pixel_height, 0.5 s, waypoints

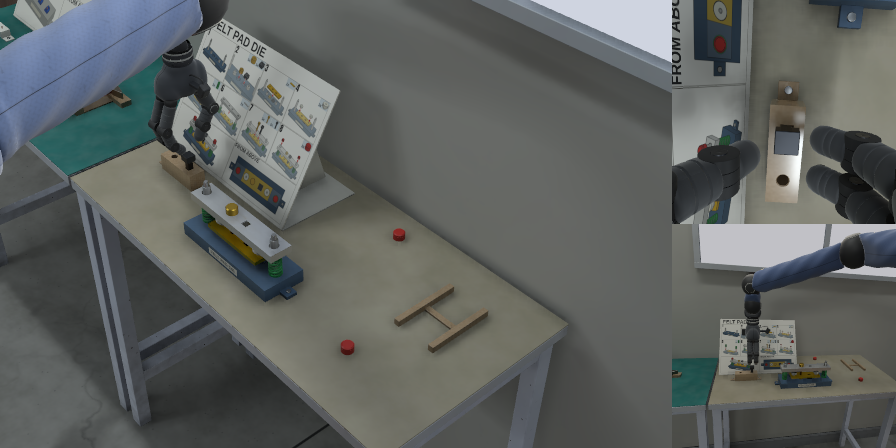R -301 1108 1653, 1 100 -1, -75 0 -66, 34, tips 0 -29 177, 15 28 178, -15 28 178. Base. Camera 1221, 0 63 78, 100 0 0

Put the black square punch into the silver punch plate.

R187150080501501499490t500507499i500495500m500495500 B500500500
